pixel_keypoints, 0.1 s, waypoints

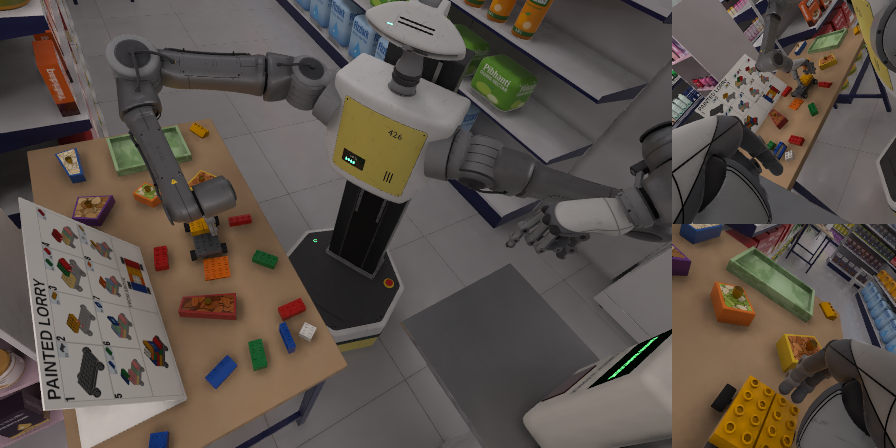R -350 -14 993, -17 61 77, -38 -76 53, 83, tips 11 2 134, 25 100 135, 7 101 135, -10 44 70. L 378 42 678, -16 61 77, 98 17 7, 55, tips 11 -2 134, 16 -100 136, 7 -47 80, -11 -44 71. Base. Camera 867, 16 -61 -77

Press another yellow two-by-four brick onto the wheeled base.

R366437482375503485368465482t500500500i501500500m500500500r500500500 L742470500717536500682528500t500499500i500501500m500500500r500500499 B500500500
